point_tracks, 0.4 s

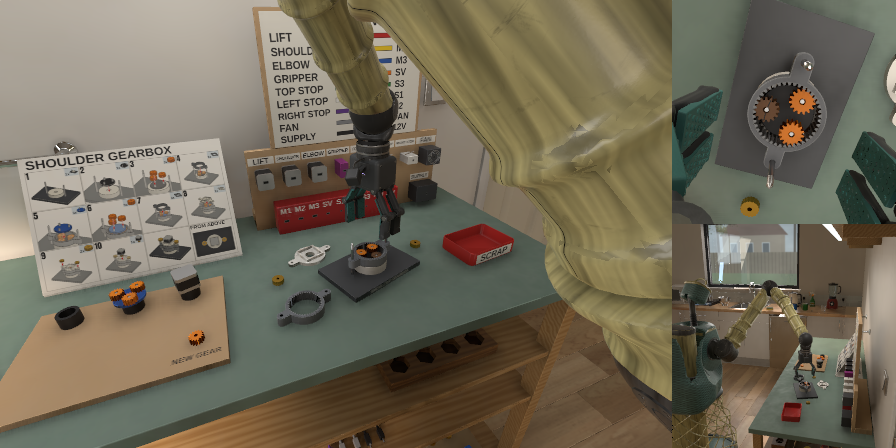R 75 -2 681, 3 89 46, -62 -34 70, 92. Camera 1263, -3 -88 -47
0: (371.4, 167.7, 0.626)
1: (389.9, 231.7, 0.642)
2: (352.9, 213.8, 0.720)

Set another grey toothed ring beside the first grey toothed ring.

0: (371.2, 173.7, 0.632)
1: (389.6, 236.9, 0.648)
2: (353.0, 218.4, 0.727)
